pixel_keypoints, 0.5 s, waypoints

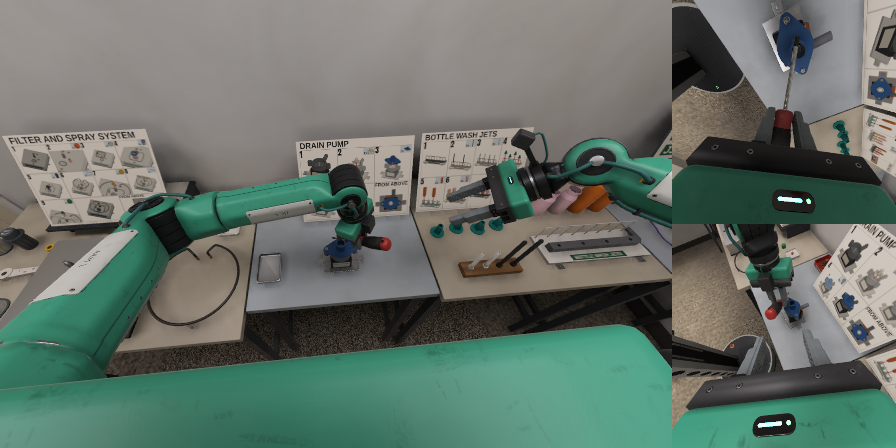R 252 -34 514, -72 29 62, 18 -79 58, 55. L 66 43 655, 21 56 80, 47 -78 42, 26. Base. Head -5 53. Camera 1622, 0 -60 -80

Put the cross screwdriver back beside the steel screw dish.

R691438487624493488619454490 L485517579493538571487544595 B500500500 E499499
